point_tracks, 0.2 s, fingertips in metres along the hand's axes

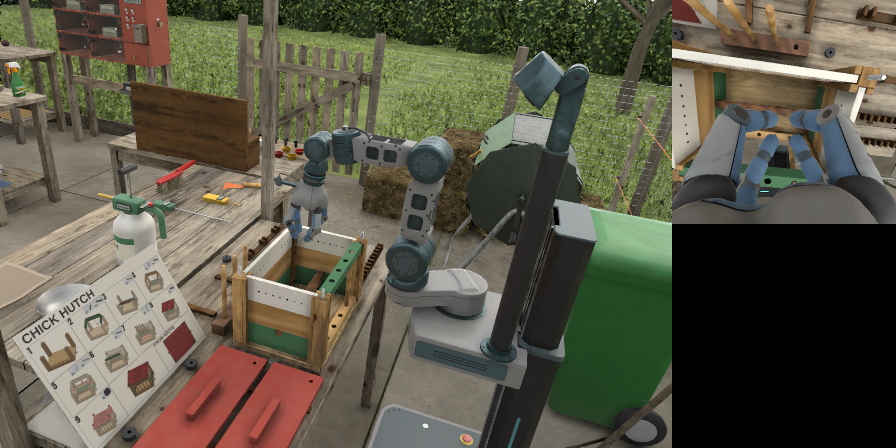R -93 23 1429, -20 85 48, 82 -12 55, 29, tips 0 -24 157, 24 0 158, 0 24 157, -24 0 158. Base. Camera 950, 8 -89 -45
0: (309.6, 193.7, 1.371)
1: (294.6, 232.1, 1.415)
2: (309.5, 229.9, 1.443)
3 thumb: (0.000, -0.024, 0.157)
4 index: (0.024, 0.000, 0.158)
5 middle: (0.000, 0.024, 0.157)
6 ring: (-0.024, 0.000, 0.158)
base: (0.000, 0.000, 0.000)

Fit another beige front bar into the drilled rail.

0: (288.4, 191.1, 1.373)
1: (273.3, 229.4, 1.415)
2: (288.5, 227.4, 1.444)
6 ring: (-0.024, 0.000, 0.157)
